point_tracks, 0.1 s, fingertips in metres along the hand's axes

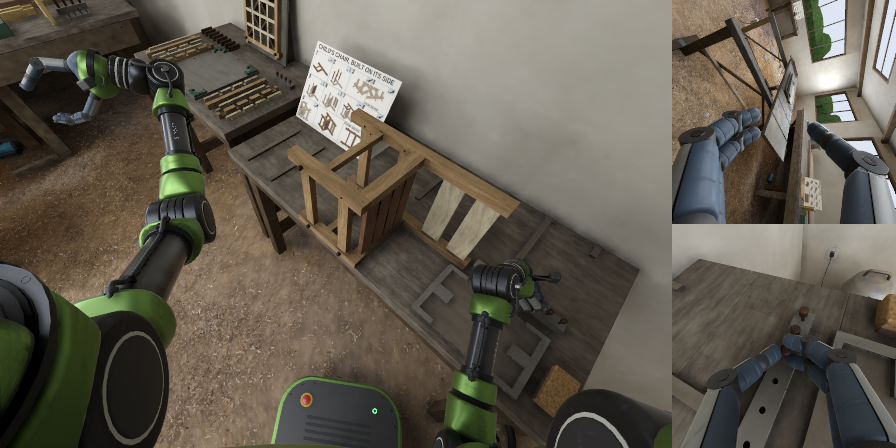R 524 197 726, 72 57 39, -32 78 -54, 2, tips 0 -11 145, 12 8 146, -12 9 146. L -606 -258 591, -87 50 -3, -36 -68 -64, 51, tips 0 35 145, 12 -34 146, -12 -34 147. Base. Head 8 55. Camera 1561, 0 -57 -82
0: (516.3, 276.3, 0.679)
1: (537.9, 295.3, 0.732)
2: (538.5, 303.3, 0.720)
3 thumb: (0.000, -0.011, 0.145)
4 index: (0.012, 0.008, 0.146)
5 middle: (-0.012, 0.009, 0.146)
10: (97.4, 72.6, 0.595)
11: (28.3, 83.2, 0.568)
12: (63.1, 115.7, 0.614)
13 thumb: (0.000, 0.035, 0.145)
14 index: (0.012, -0.034, 0.146)
15 middle: (-0.012, -0.034, 0.147)
base: (0.000, 0.000, 0.000)
head: (0.139, 0.961)

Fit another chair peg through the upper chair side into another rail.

0: (517.4, 276.5, 0.677)
1: (540.9, 295.8, 0.726)
2: (541.4, 303.0, 0.715)
3 thumb: (0.000, -0.002, 0.141)
4 index: (0.012, 0.002, 0.143)
5 middle: (-0.012, 0.002, 0.143)
10: (97.5, 72.6, 0.595)
11: (28.2, 83.0, 0.568)
12: (63.2, 115.8, 0.614)
13 thumb: (0.000, 0.035, 0.146)
14 index: (0.012, -0.034, 0.147)
